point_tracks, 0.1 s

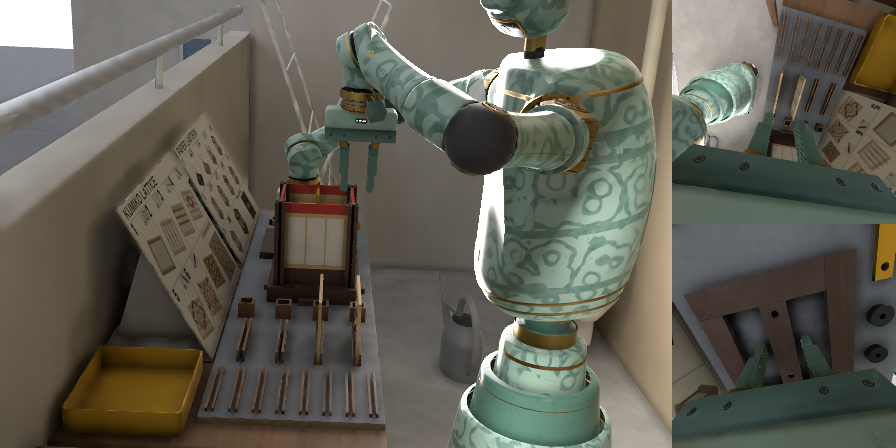R -84 37 1910, -4 95 30, 100 4 1, 46. L 34 -65 1308, -5 95 31, -100 -5 -1, 30. Base. Camera 1415, 4 -95 -31
0: (300.8, 189.7, 1.874)
1: (285.2, 238.3, 1.910)
2: (313.3, 239.5, 1.911)
10: (360.4, 108.4, 1.270)
11: (340.3, 181.7, 1.307)
12: (371.6, 183.2, 1.308)
base: (0.000, 0.000, 0.000)

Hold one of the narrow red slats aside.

0: (301.3, 182.2, 1.869)
1: (285.5, 231.1, 1.905)
2: (313.7, 232.3, 1.906)
